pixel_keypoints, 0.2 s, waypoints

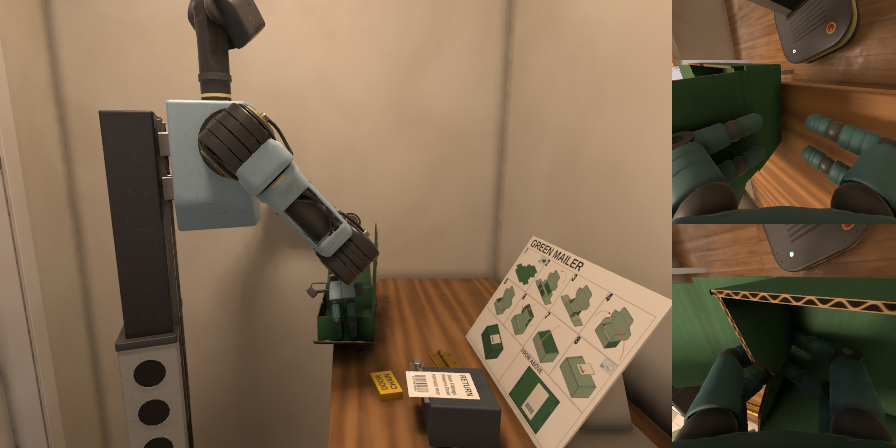R 27 275 1003, 10 98 -20, 7 19 98, 0, tips 18 -3 127, 19 12 128, -19 3 124, -19 -11 127. L 36 192 1256, -4 85 -52, 7 52 85, 37, tips 19 27 111, 19 -26 111, -19 -27 111, -19 26 111. Base. Camera 1260, -1 -98 -19

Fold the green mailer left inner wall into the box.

R505594502510666501510665501t500515490i500507505m500493496r500514493 L512538455512597452510584445t500500500i500500500m500499500r500500500 B500500500
